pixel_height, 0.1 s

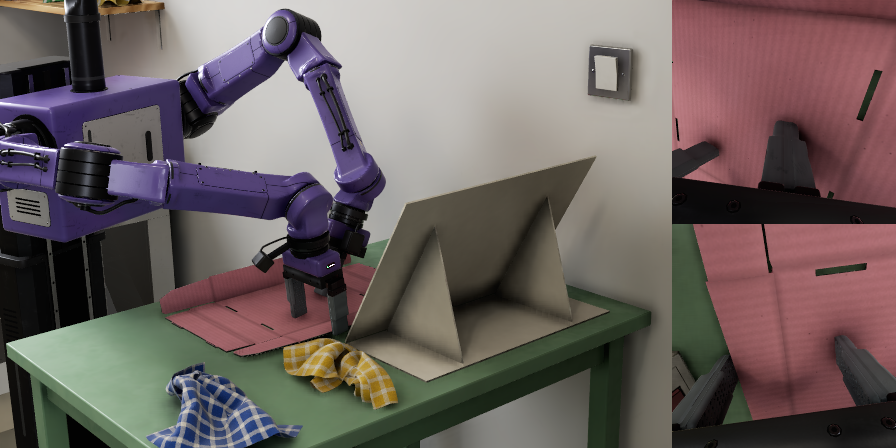R -48 669 1711, 8 99 10, -67 -2 75, 94. L -41 670 1852, -34 90 -26, 72 43 54, 0. Base. Camera 685, -1 28 96, 100 3 0

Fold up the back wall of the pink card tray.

R318315017505500497500 L323295001501500500500 B500500500
